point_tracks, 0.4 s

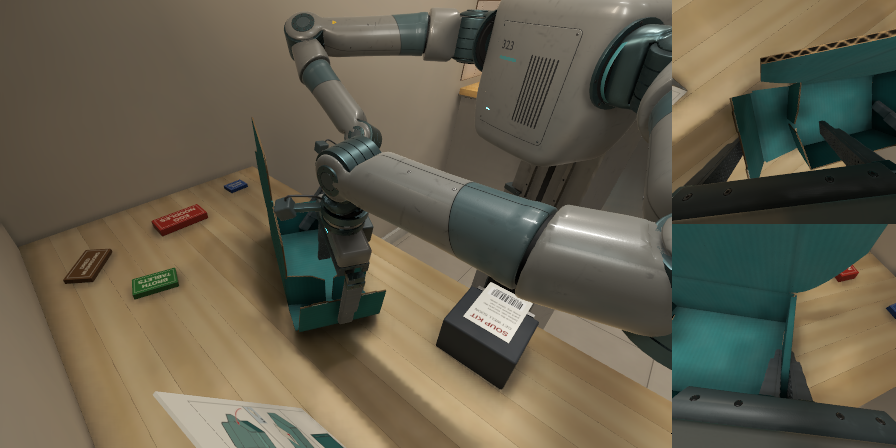R -81 -2 871, -56 76 33, -29 -55 78, 9. L -3 108 617, -8 68 72, -28 -71 64, 128. Base. Camera 1405, 2 -82 -57
0: (329.3, 185.0, 0.832)
1: (304.6, 225.3, 0.860)
2: (302.1, 219.0, 0.883)
10: (339.2, 239.2, 0.530)
11: (322.7, 250.9, 0.665)
12: (345.4, 318.2, 0.570)
base: (0.000, 0.000, 0.000)

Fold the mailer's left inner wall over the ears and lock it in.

0: (329.3, 185.5, 0.833)
1: (304.3, 225.5, 0.861)
2: (302.0, 219.5, 0.883)
10: (337.1, 259.6, 0.568)
11: (321.7, 266.8, 0.703)
12: (342.9, 332.3, 0.608)
